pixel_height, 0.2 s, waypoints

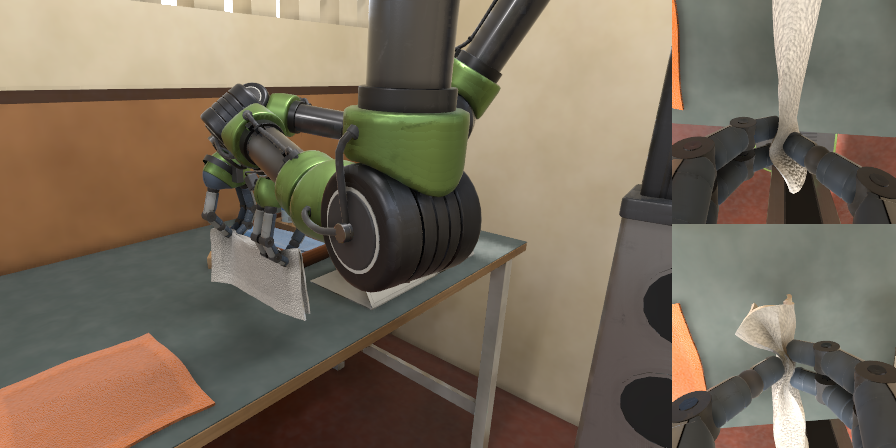R -202 273 800, 0 100 0, 73 0 69, 1, tips 0 -8 142, 12 10 144, -12 10 144. L -87 274 677, 0 100 1, 73 0 69, 0, tips 0 8 142, 12 -9 144, -12 -9 145. Base. Camera 448, 0 31 95, 100 0 0

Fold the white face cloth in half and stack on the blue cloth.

R231229175500500500499t500514493i500487495m500488495 L283254174500500500500t500486493i500512495m500512495 B522486500
